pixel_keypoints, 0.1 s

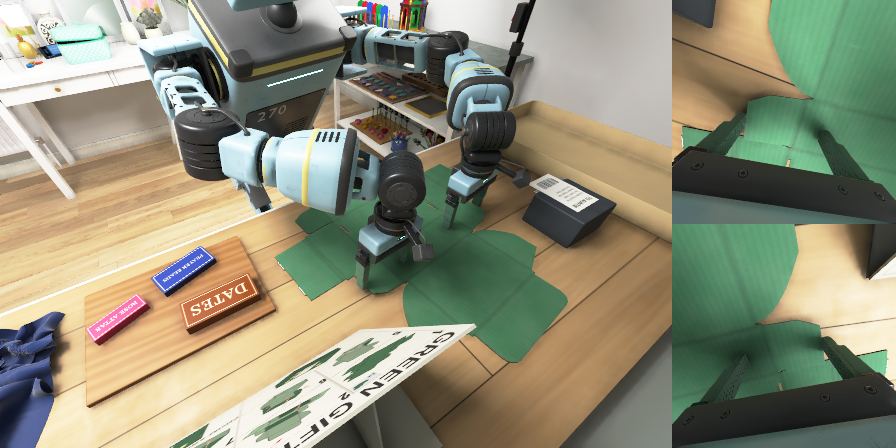R 94 88 603, -2 74 68, -79 40 -46, 102. L 297 -28 716, 7 69 72, -78 49 -39, 101. Base. Camera 503, -2 -72 -69

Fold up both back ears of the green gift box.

R557487482569535484527578493 L640409483609491481639460482 B500500500
